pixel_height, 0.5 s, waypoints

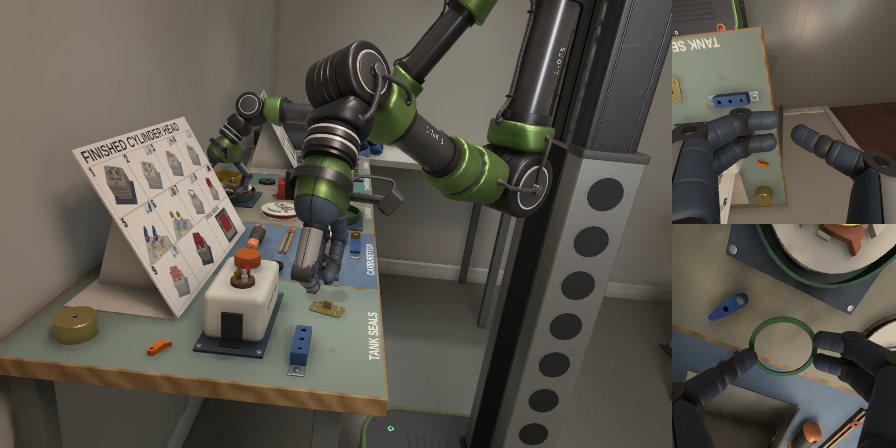R -268 372 1197, 0 100 0, 89 0 45, 49, tips 0 -32 132, 12 34 134, -12 34 134. L -1 251 474, 0 100 1, -24 0 -97, 11, tips 0 15 130, 12 -13 130, -12 -13 130. Base. Camera 426, 3 34 94, 100 -9 0

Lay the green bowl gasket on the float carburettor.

R228165135500491500485t500503499i500497499m500497499 L315286175500500500499t500500500i500500500m500500500 B500500500
